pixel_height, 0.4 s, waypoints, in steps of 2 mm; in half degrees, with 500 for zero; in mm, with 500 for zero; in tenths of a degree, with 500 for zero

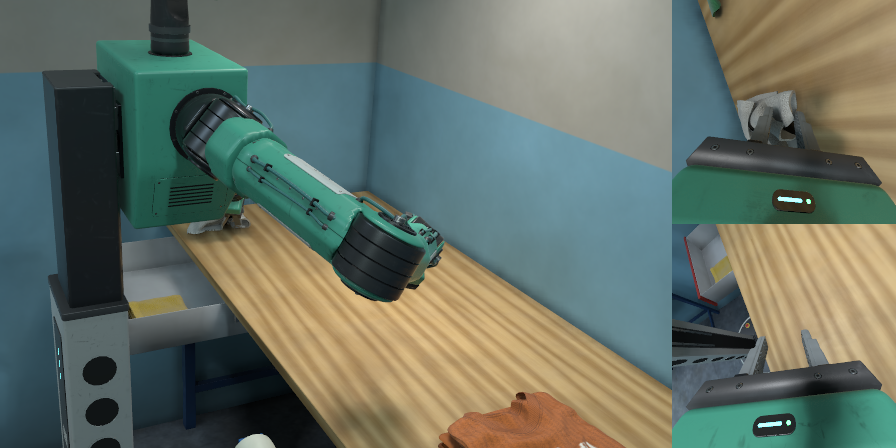R 119 688 1372, -29 77 56, 96 22 20, 50. L -237 848 2137, 5 81 59, -7 59 -80, 33. Base. Camera 1696, 2 37 93, 100 -6 0

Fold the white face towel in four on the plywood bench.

L239218418460500504497 B500500500
